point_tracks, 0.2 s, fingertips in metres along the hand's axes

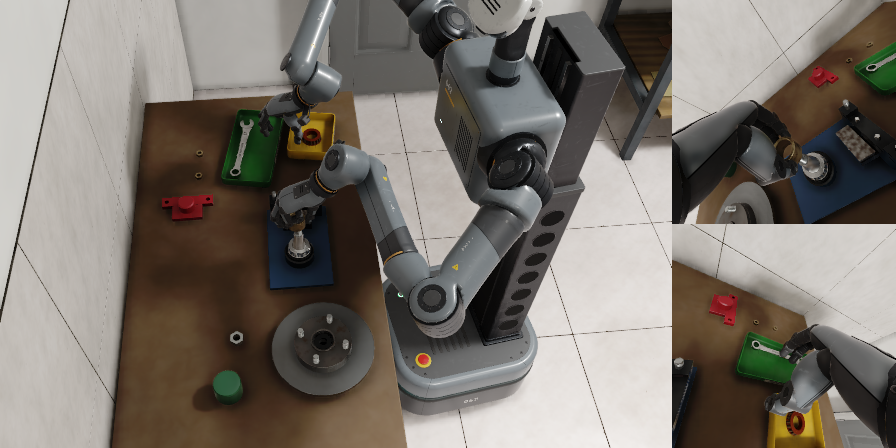R -132 -221 1747, 0 60 80, -91 -33 25, 64, tips 17 6 124, 27 87 124, 6 87 124, -13 41 67. L -88 -11 1591, 0 60 80, 100 -7 6, 32, tips 16 -23 123, 26 -71 124, 6 -70 124, -14 -43 56. Base. Camera 1426, 1 -60 -80
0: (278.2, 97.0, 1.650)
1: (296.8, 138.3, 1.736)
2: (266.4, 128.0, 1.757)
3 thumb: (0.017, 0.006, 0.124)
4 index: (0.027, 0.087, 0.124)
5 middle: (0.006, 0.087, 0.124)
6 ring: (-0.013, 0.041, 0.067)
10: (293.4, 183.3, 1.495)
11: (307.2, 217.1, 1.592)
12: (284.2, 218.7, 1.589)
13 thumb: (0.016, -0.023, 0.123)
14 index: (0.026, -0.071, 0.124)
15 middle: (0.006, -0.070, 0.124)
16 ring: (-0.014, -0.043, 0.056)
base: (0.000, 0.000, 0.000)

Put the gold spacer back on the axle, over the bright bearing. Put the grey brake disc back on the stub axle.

0: (278.3, 97.2, 1.649)
1: (296.9, 138.4, 1.735)
2: (266.4, 128.1, 1.756)
3 thumb: (0.016, 0.006, 0.124)
4 index: (0.028, 0.086, 0.124)
10: (294.4, 192.8, 1.522)
11: (304.8, 225.6, 1.619)
12: (288.7, 226.7, 1.617)
13 thumb: (0.019, -0.052, 0.114)
14 index: (0.025, -0.055, 0.120)
15 middle: (0.006, -0.055, 0.119)
16 ring: (-0.013, -0.042, 0.056)
